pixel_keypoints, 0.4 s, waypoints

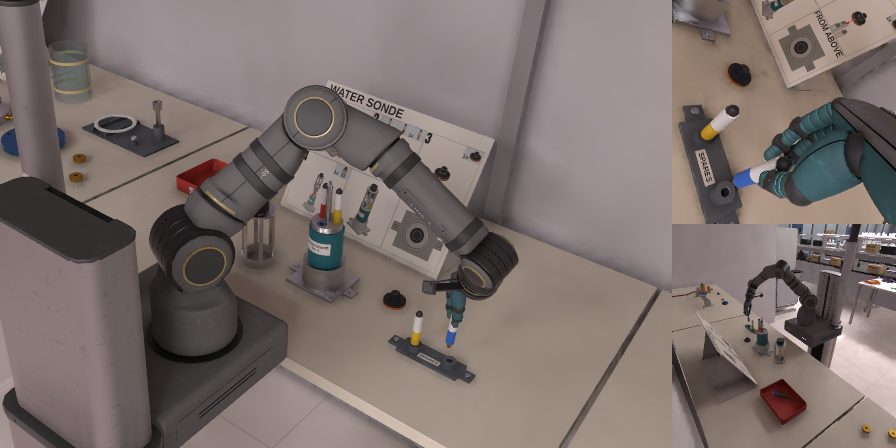R 198 154 1250, -7 85 53, 7 -52 85, 7, tips 13 29 104, 20 48 105, 5 48 105. Base. Camera 889, 7 -85 -53

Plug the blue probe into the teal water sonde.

R604453492596552495592542490t501520492i498491497m500490495 B500500500
